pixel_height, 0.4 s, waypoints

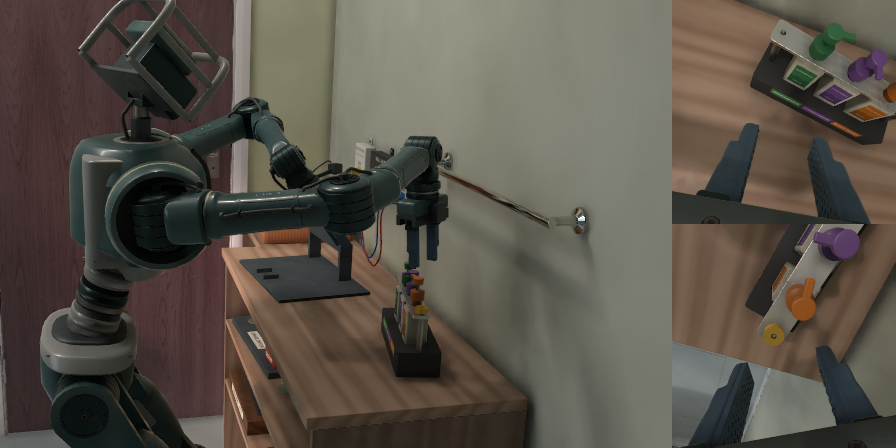R 192 446 1539, 8 100 -3, 66 -3 75, 50. L 32 463 1700, 57 82 6, 29 -13 -95, 40. Base. Camera 689, 1 24 97, 100 -5 0

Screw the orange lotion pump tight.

R419260226504515507500 L328229240491505515500 B500500500
